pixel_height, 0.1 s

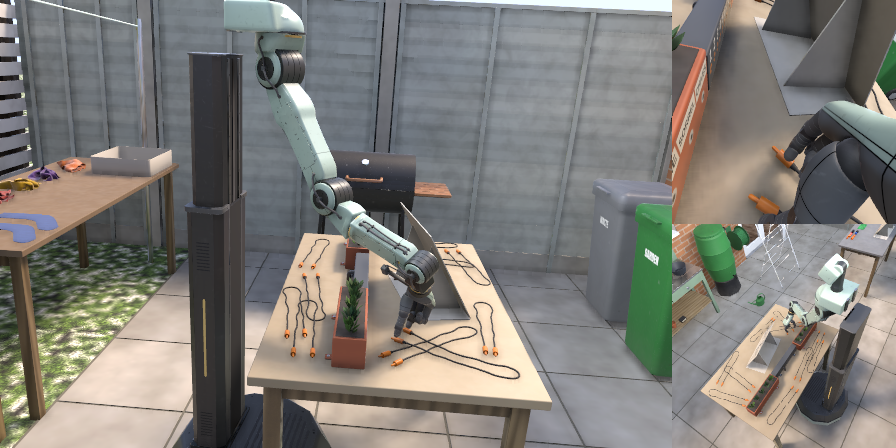R 237 761 1470, -26 96 -1, 50 15 85, 46, tips 18 12 147, 19 100 148, 8 52 89, -13 49 79. Base. Camera 803, 1 30 96, 100 -5 0

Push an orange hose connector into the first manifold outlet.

R412323045510512494499t500500500i500500500m500500500r500500500 B500500500
